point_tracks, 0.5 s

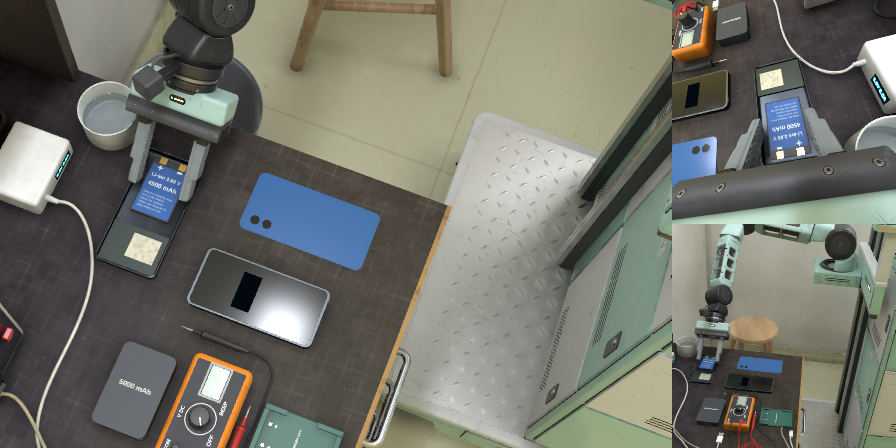R -200 -51 1223, -30 88 38, -93 -35 7, 52. Camera 1161, 6 -35 -93
0: (186.7, 82.4, 1.177)
1: (190.1, 189.7, 1.220)
2: (132.5, 168.2, 1.225)

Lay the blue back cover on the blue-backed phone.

0: (214.3, 77.9, 1.143)
1: (219.0, 196.2, 1.182)
2: (134.2, 149.2, 1.197)
